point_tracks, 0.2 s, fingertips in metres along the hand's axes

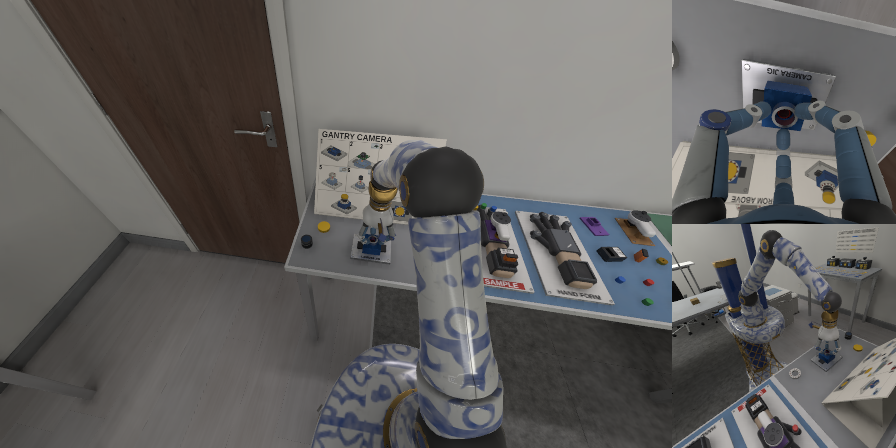R 120 43 836, -1 65 76, -86 -39 32, 32, tips 0 -26 146, 20 11 145, -21 11 145. Base. Camera 727, 0 -65 -76
0: (377.6, 210.7, 0.745)
1: (380.3, 240.0, 0.827)
2: (365.3, 233.4, 0.844)
3 thumb: (0.000, -0.026, 0.146)
4 index: (0.020, 0.011, 0.145)
5 middle: (-0.021, 0.011, 0.145)
base: (0.000, 0.000, 0.000)

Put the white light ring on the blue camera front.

0: (388.5, 211.1, 0.728)
1: (395.1, 242.0, 0.808)
2: (369.9, 233.2, 0.830)
3 thumb: (0.000, -0.040, 0.147)
4 index: (0.034, 0.020, 0.146)
5 middle: (-0.035, 0.020, 0.147)
